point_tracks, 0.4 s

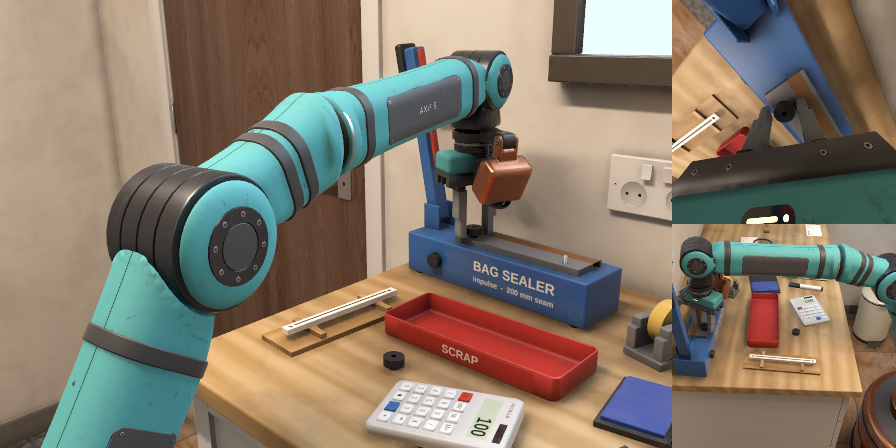R 214 5 1051, 4 95 30, 95 -12 27, 35. Base. Camera 417, -4 -96 -29
0: (474.7, 149.4, 1.016)
1: (457.0, 228.2, 1.043)
2: (488.8, 223.7, 1.058)
base: (0.000, 0.000, 0.000)

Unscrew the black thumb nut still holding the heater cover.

0: (474.8, 149.3, 1.016)
1: (467.8, 226.9, 1.047)
2: (478.4, 224.8, 1.055)
